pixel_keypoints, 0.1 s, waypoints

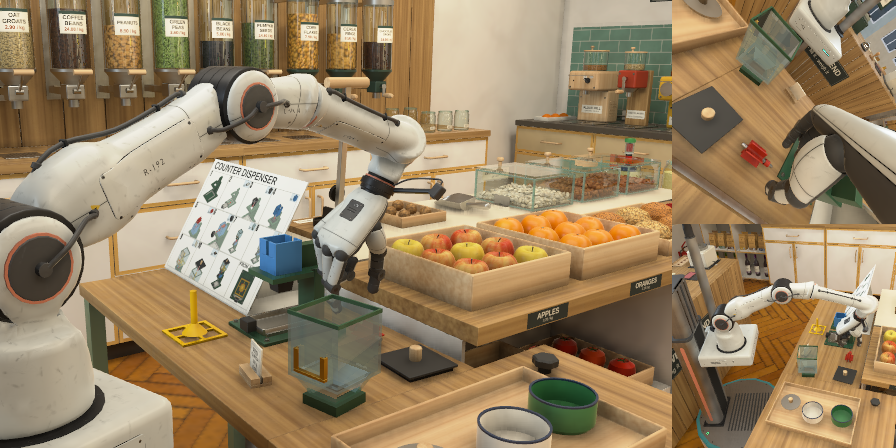R 36 131 1330, 4 88 48, -75 34 -56, 45, tips 21 21 177, 21 112 178, 9 62 105, -14 57 94, -30 55 85. Base. Camera 515, 1 -97 -23

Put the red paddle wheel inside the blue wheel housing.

R516535504533606504504628504t500500500i500500500m500500500r500501499l501500500 B500500500
